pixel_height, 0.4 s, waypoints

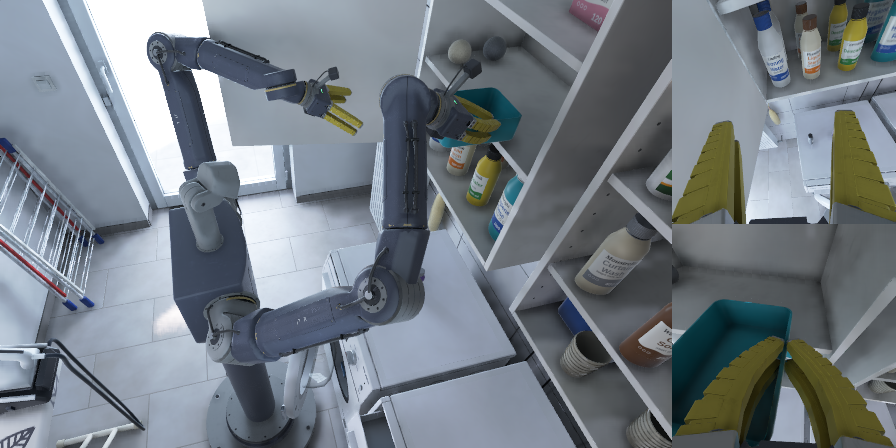R 331 497 727, 85 43 31, 32 4 -95, 2. L 65 665 1033, 83 50 26, 22 14 -97, 110. Camera 1343, 1 74 67, 100 -2 0

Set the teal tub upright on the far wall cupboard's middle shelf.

R535123836500500499499 L353112678
